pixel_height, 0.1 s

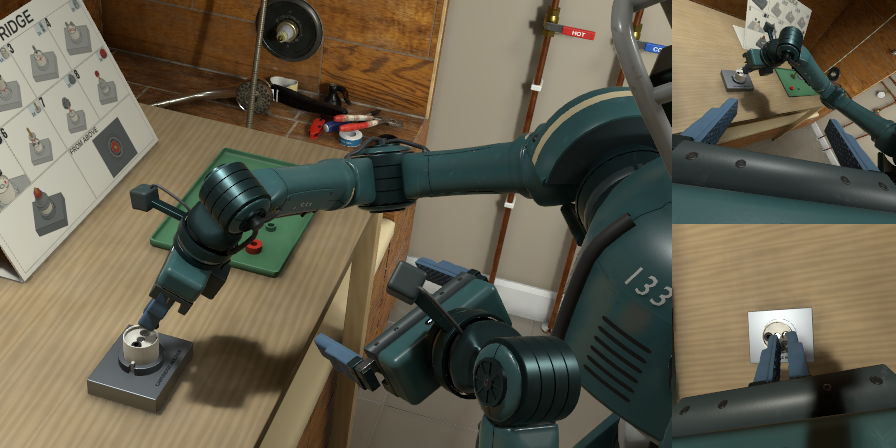R -150 777 901, -45 89 7, 14 -1 99, 10. L 91 567 687, -44 39 81, 74 -35 57, 110. Base. Camera 870, 5 57 82, 100 -9 0

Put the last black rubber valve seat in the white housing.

R144312091500500500498 L379307303 B500500500
